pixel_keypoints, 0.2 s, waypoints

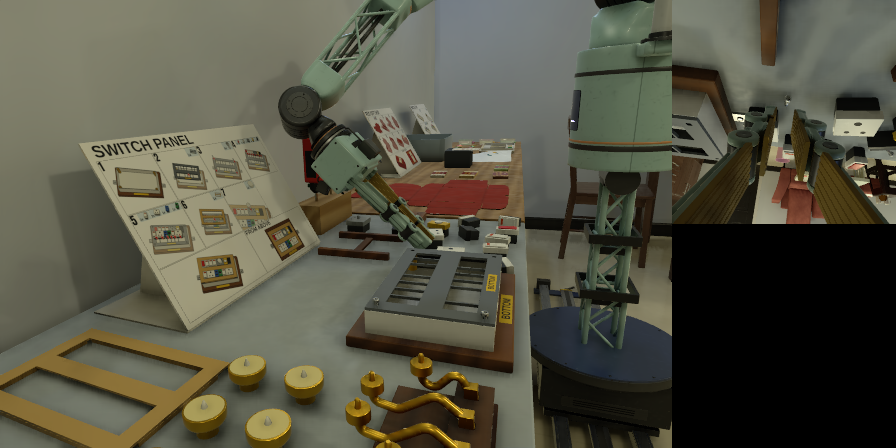R 161 24 860, 68 72 -8, 38 -26 89, 20. Base. Camera 304, -5 -96 -26

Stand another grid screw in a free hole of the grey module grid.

R540458507579529505585521504 B500500500
